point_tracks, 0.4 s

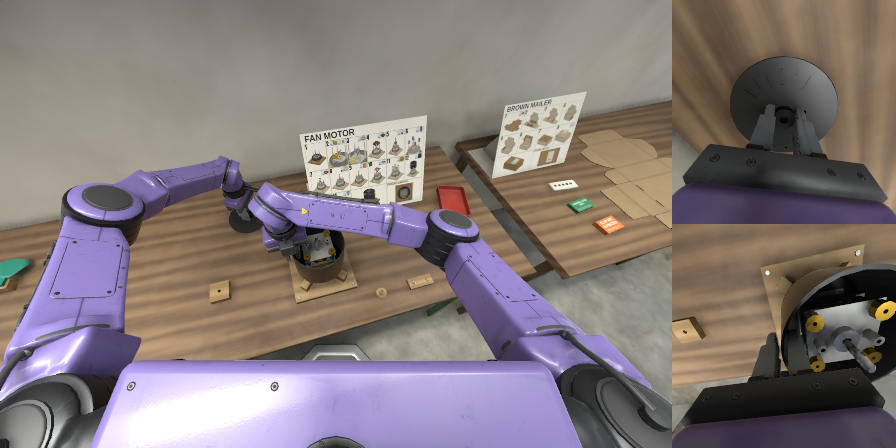R -117 80 632, 2 55 83, 96 -23 13, 16. L -319 -38 854, -1 54 84, -26 81 -52, 27. Base. Head 0 57. Camera 720, 0 -54 -84
0: (282.3, 228.9, 0.532)
1: (284.8, 254.3, 0.629)
2: (298.1, 251.0, 0.634)
10: (235.7, 191.0, 0.753)
11: (244.3, 217.8, 0.841)
12: (250.2, 207.5, 0.866)
base: (0.000, 0.000, 0.000)
head: (0.002, 1.001)

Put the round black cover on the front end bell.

0: (281.4, 214.2, 0.482)
1: (284.3, 244.5, 0.579)
2: (298.8, 240.8, 0.584)
10: (232.6, 185.2, 0.701)
11: (244.6, 211.3, 0.796)
12: (246.3, 206.6, 0.807)
head: (0.002, 0.999)
